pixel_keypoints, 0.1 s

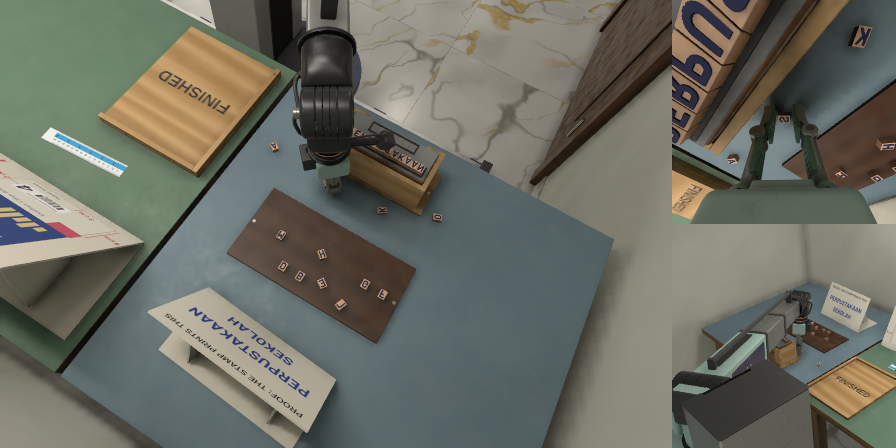R -9 -83 814, 2 30 95, 21 93 -30, 22. Camera 743, 7 -37 -92

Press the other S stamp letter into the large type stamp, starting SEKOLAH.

R493388500493425496496439503
